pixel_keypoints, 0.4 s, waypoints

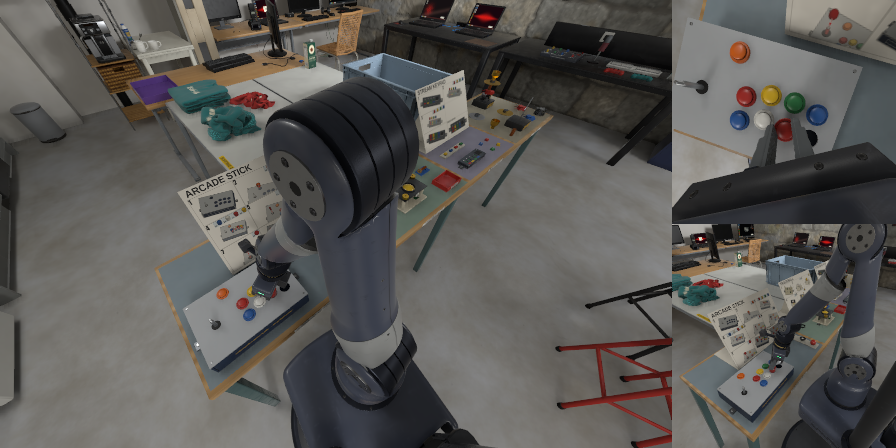R -187 175 660, -29 56 78, 26 -74 62, 23. Camera 711, 0 -64 -77

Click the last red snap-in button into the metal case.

R436570514429603516435587508
